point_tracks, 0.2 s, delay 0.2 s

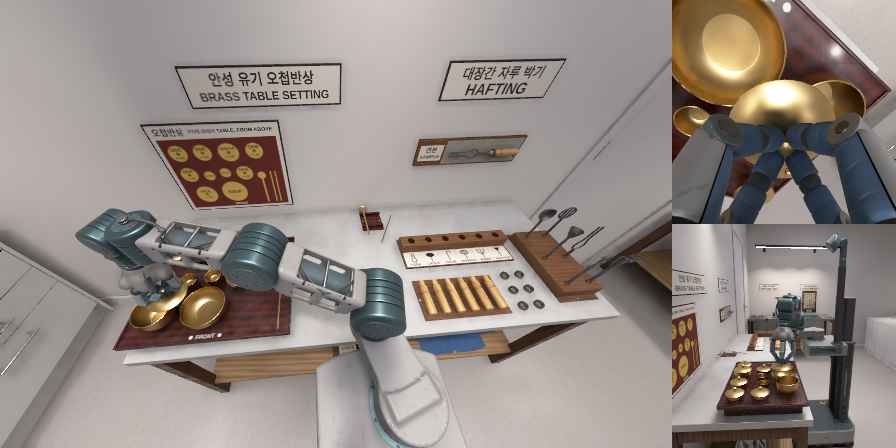R -483 180 623, -22 63 75, -98 -18 -13, 10, tips 0 -14 156, 16 0 157, 0 16 156, -13 0 156. Base. Camera 778, 0 -69 -72
0: (142.8, 267.0, 0.533)
1: (167.1, 288.4, 0.625)
2: (155.4, 286.9, 0.621)
3: (0.000, -0.014, 0.156)
4: (0.016, 0.000, 0.157)
5: (0.000, 0.016, 0.156)
6: (-0.013, 0.000, 0.156)
base: (0.000, 0.000, 0.000)

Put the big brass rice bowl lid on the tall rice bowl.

0: (114.1, 280.5, 0.526)
1: (140.7, 299.5, 0.618)
2: (132.7, 298.6, 0.615)
3: (0.000, -0.002, 0.149)
4: (-0.005, 0.000, 0.144)
5: (-0.001, -0.005, 0.144)
6: (0.005, 0.000, 0.145)
